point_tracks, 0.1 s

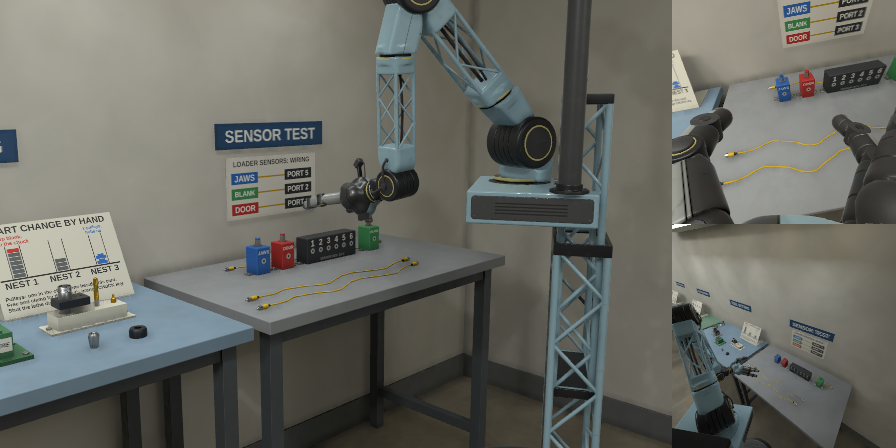R -12 -49 1938, -60 19 78, 80 7 60, 124, tips 0 -76 176, 30 125 157, 0 71 178, -30 125 157. Base. Camera 1397, 0 -98 -17
0: (357.4, 196.3, 1.844)
1: (309.9, 203.5, 1.895)
2: (350.9, 207.9, 1.981)
3: (0.000, -0.076, 0.176)
4: (0.030, 0.125, 0.157)
5: (0.000, 0.071, 0.178)
6: (-0.030, 0.125, 0.157)
base: (0.000, 0.000, 0.000)

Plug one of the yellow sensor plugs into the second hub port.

0: (351.3, 190.8, 1.852)
1: (306.7, 205.6, 1.899)
2: (343.6, 213.2, 1.974)
3: (0.000, -0.070, 0.176)
5: (0.000, 0.061, 0.178)
